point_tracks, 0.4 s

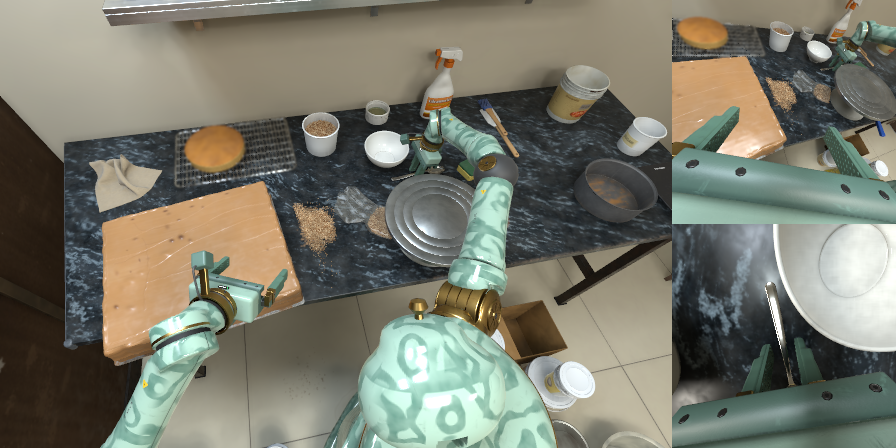R 267 -175 1162, -18 56 81, -23 -82 52, 28. L -158 87 657, 23 -34 91, 97 18 -17, 110. Camera 1779, 2 -54 -84
0: (428.2, 144.6, 1.065)
1: (416.7, 176.5, 1.149)
2: (411.6, 165.8, 1.174)
10: (218.4, 303.8, 0.547)
11: (284.3, 275.9, 0.645)
12: (221.1, 262.0, 0.668)

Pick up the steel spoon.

0: (429.6, 144.5, 1.066)
1: (417.6, 175.7, 1.152)
2: (413.3, 166.4, 1.174)
10: (218.6, 303.7, 0.547)
11: (284.4, 275.8, 0.645)
12: (221.2, 262.0, 0.668)
